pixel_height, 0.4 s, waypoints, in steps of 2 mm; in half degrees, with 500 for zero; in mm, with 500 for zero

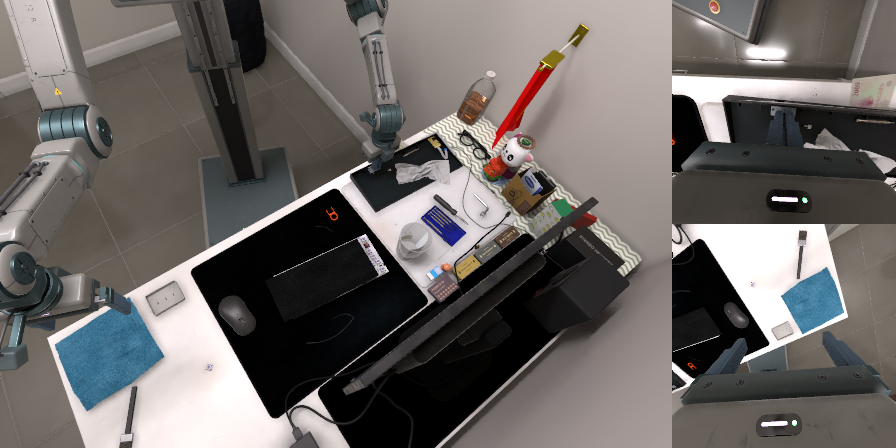R -385 636 141, 0 100 0, -97 0 -23, 110. L 182 935 695, 0 100 0, 85 0 53, 3. Camera 1720, 5 89 46, 100 -6 0

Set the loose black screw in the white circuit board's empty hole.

R086314542500500500500 L375165391500500500502
